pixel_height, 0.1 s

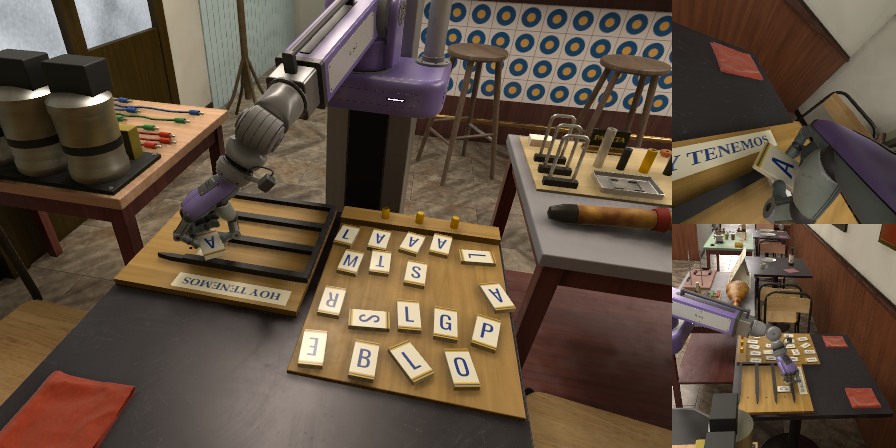R -214 490 631, 1 100 -1, -92 0 -39, 14, tips 17 23 105, 17 71 105, 7 33 76, -8 29 69, -17 31 61. Base. Camera 545, 2 57 82, 100 -3 0

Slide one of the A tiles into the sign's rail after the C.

R196240055501521501486t500502499i501496499m500500500r500500499l501500501 B500500500
